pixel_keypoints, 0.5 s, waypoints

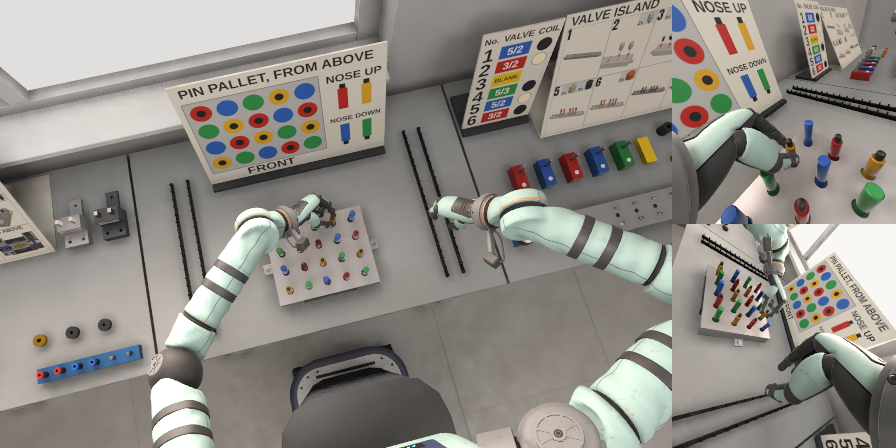R 214 -6 960, 0 26 97, -86 -50 13, 14, tips 12 21 105, 12 57 106, 5 37 62. L -12 -10 1065, 58 37 73, -28 93 -25, 2, tips 13 -30 105, 13 -52 106, 6 -37 56. Base. Camera 1088, 0 -26 -97

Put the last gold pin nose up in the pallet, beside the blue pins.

R620467501t500500500i500499500m500500500 L458457497490500496494482498t500503500i500497500m500500500 B500500500
